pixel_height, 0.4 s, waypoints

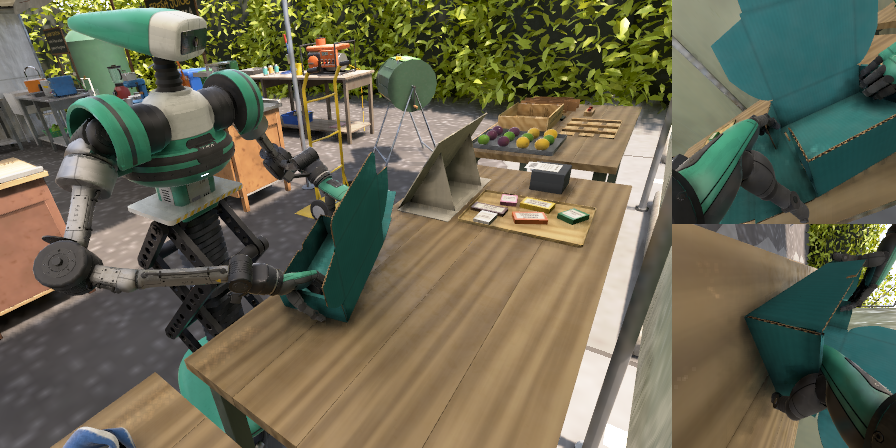R -80 594 705, 63 70 -33, 46 0 89, 22, tips 15 29 124, 21 66 125, 4 65 125, -13 64 122, -28 66 109. L -22 511 975, 12 97 -20, -80 21 56, 96, tips 15 16 119, 22 -117 115, 2 -118 115, -13 -124 110, -29 -120 89. Base. Camera 618, -4 46 89, 100 9 0

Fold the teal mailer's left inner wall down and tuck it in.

R324309029498501498509t500495500i500503500m500504500r500506500l500506500 L349216117503528483489t501475506i498512505m502507504r500505504l501504505 B500500500
